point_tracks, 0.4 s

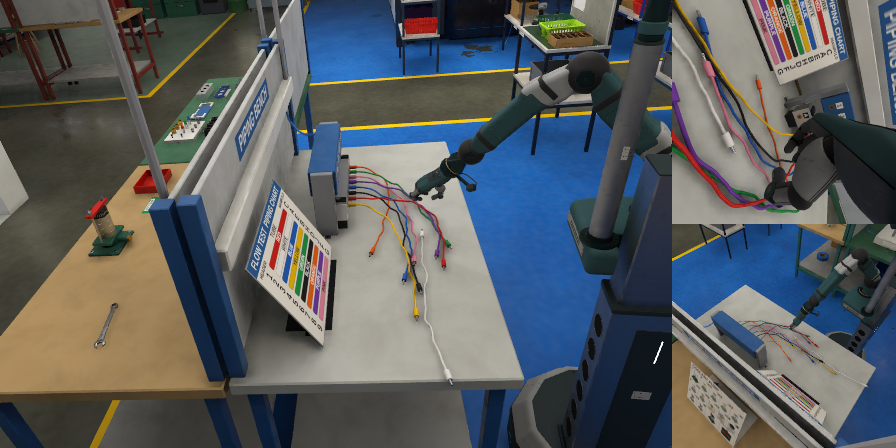R 293 -79 1600, 6 52 85, -99 10 1, 15, tips 17 26 106, 17 68 108, 6 43 74. Base. Camera 964, -9 -83 -55
0: (429.3, 176.6, 1.498)
1: (430.9, 198.2, 1.600)
2: (420.1, 199.3, 1.601)
3: (0.017, 0.026, 0.106)
4: (0.017, 0.068, 0.108)
5: (0.006, 0.043, 0.074)
base: (0.000, 0.000, 0.000)

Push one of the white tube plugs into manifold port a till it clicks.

0: (429.2, 176.8, 1.498)
1: (430.7, 198.3, 1.601)
2: (419.9, 199.4, 1.601)
3: (0.018, 0.025, 0.106)
4: (0.017, 0.069, 0.107)
base: (-0.029, 0.001, -0.036)
